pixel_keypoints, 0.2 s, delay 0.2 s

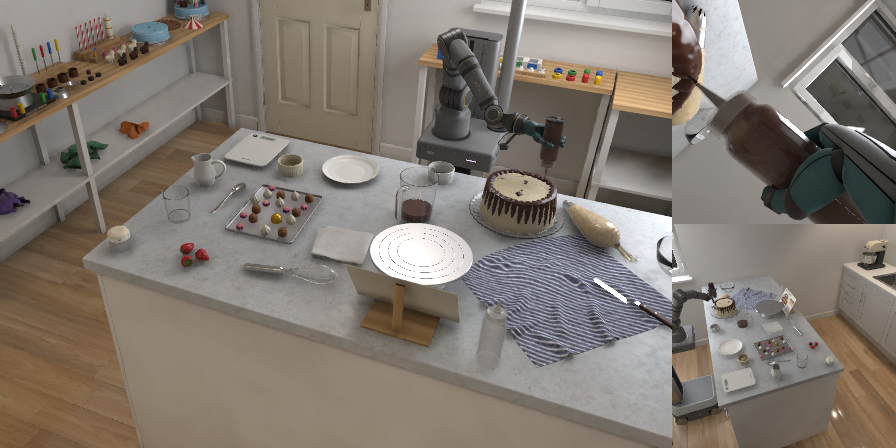R 663 -239 1970, 28 58 -76, 96 -15 24, 23, tips 13 22 103, 17 61 103, 4 54 103. Base. Camera 1162, 1 -82 -57

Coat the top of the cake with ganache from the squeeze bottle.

R703364479720394479728392478t503529489i500484497m500493497 B500500500
